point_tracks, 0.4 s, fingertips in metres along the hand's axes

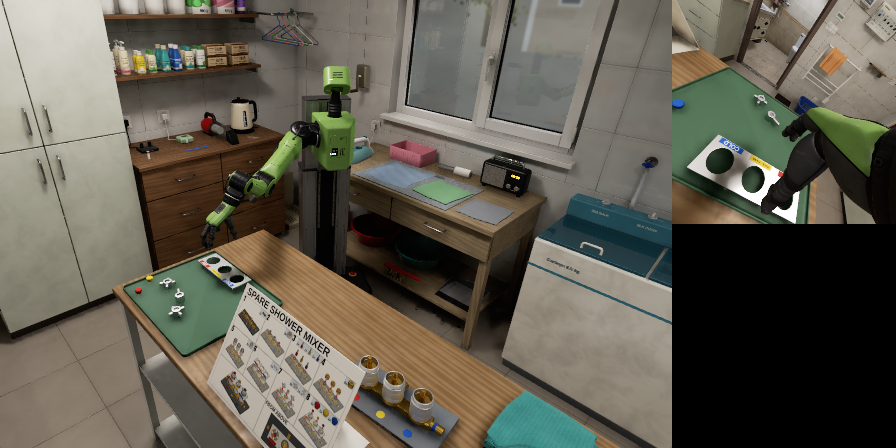R -410 61 1569, -3 88 47, -73 30 -62, 94, tips 15 -8 124, 24 101 126, 6 101 125, -10 40 66. Base. Camera 1775, 3 -88 -47
0: (217.6, 209.9, 1.512)
1: (234.5, 234.9, 1.604)
2: (206.3, 245.1, 1.534)
3 thumb: (0.015, -0.008, 0.124)
4 index: (0.024, 0.101, 0.126)
5 middle: (0.006, 0.101, 0.125)
6 ring: (-0.010, 0.040, 0.066)
base: (0.000, 0.000, 0.000)

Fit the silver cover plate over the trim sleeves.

0: (218.3, 223.6, 1.532)
1: (235.0, 247.4, 1.624)
2: (207.1, 258.1, 1.554)
6 ring: (-0.010, 0.041, 0.066)
